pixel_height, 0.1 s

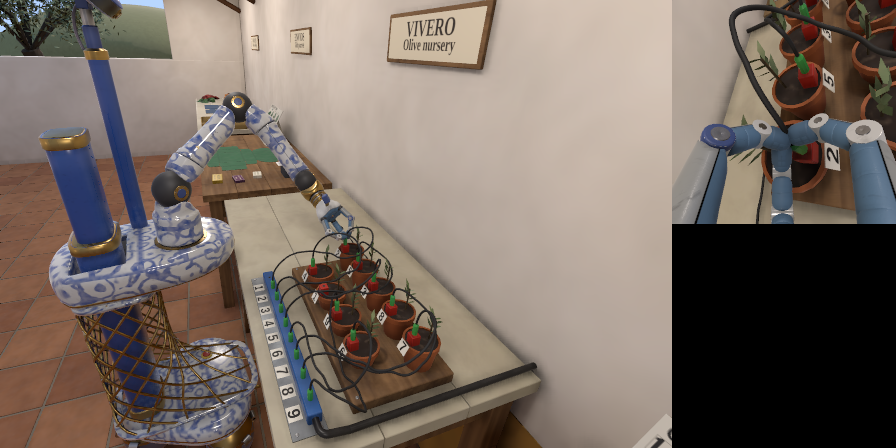R 55 530 967, 59 50 -64, -66 75 -2, 0, tips 0 -2 131, 11 6 132, -9 3 131. Base. Camera 680, 1 45 89, 100 -3 0

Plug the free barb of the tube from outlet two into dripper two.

R346240133501499501519t500521482i475486474m523490476
